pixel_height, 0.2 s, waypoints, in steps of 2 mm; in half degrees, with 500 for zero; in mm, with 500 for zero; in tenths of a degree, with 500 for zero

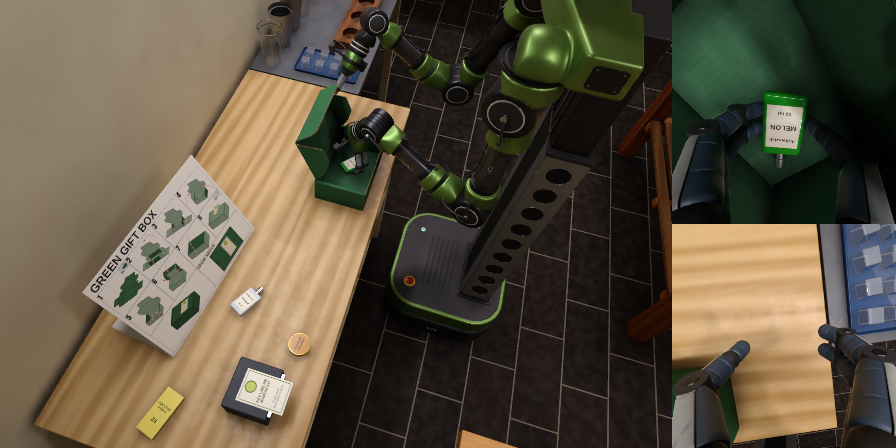R 42 1097 1217, -32 93 18, 35 -6 94, 75, tips 0 -47 145, 12 45 147, -12 46 147. L 83 1206 971, -9 99 -6, -54 0 84, 41, tips 0 29 145, 12 -29 147, -12 -29 147. Base. Camera 2089, 2 85 52, 100 -3 0

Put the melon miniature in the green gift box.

Rt500500500i500500500m500500500 L350162441500500500485t500493498i500507498m500507498 B500500500
